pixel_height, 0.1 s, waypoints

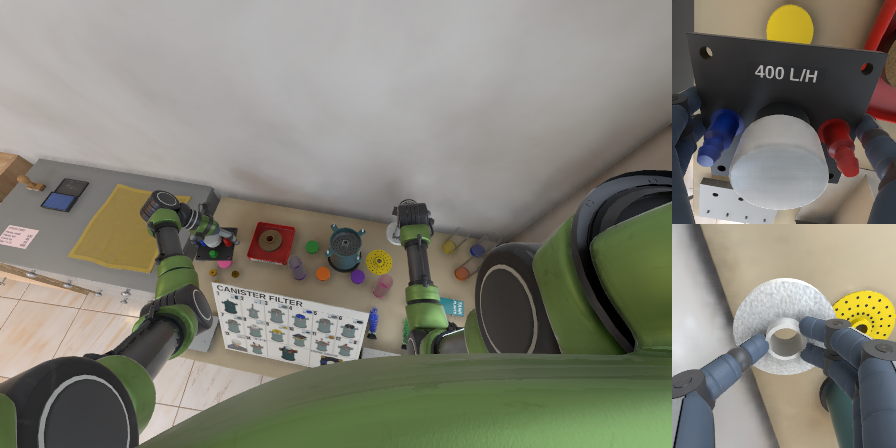R 226 881 426, 0 100 0, -27 0 -96, 23, tips 0 -20 144, 12 20 146, -12 19 146. L -407 873 378, 0 100 0, 100 0 -1, 113, tips 0 64 146, 12 -66 147, -12 -66 147. Base. Head -14 63. Camera 984, 0 89 45, 100 0 0

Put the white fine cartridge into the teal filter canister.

R386222193500498500486t500509497i500493498m500492497 L216240113500501500486t500454499i500535502m500535502 B500500500 E500500
